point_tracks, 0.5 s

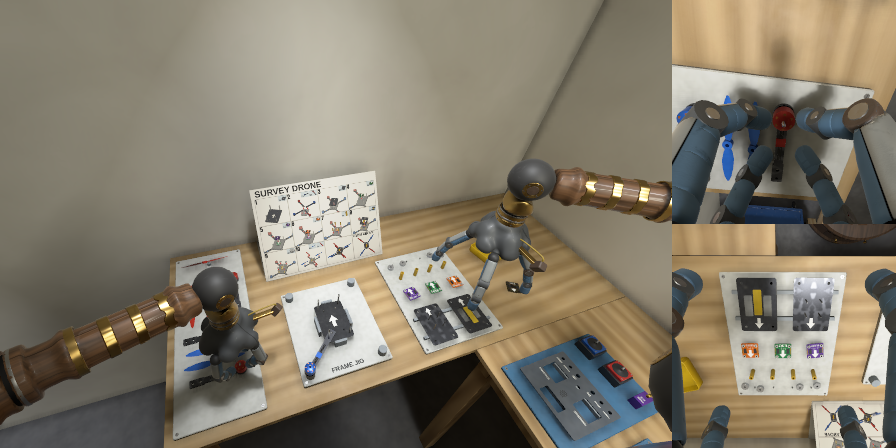R 366 121 819, -6 74 68, -90 -33 29, 195, tips 0 -110 179, 109 0 179, 0 109 179, -109 0 179. L -241 329 788, -6 74 67, 95 26 -20, 42, tips 0 31 178, 31 0 179, 0 -31 179, -31 0 179. Base. Camera 852, 6 -73 -68
0: (496.9, 237.3, 0.738)
1: (523.3, 286.8, 0.788)
2: (436.5, 255.3, 0.850)
3: (0.000, -0.110, 0.179)
4: (0.109, 0.000, 0.179)
5: (0.000, 0.109, 0.179)
6: (-0.109, 0.000, 0.179)
10: (228.9, 331.9, 0.707)
11: (248.3, 361.0, 0.782)
12: (226.0, 352.5, 0.794)
13: (0.000, 0.031, 0.178)
14: (0.031, 0.000, 0.179)
15: (0.000, -0.031, 0.179)
16: (-0.031, 0.000, 0.179)
base: (0.000, 0.000, 0.000)

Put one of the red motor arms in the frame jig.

10: (231.2, 338.3, 0.726)
11: (249.9, 366.2, 0.801)
12: (228.0, 357.7, 0.813)
15: (0.000, -0.031, 0.178)
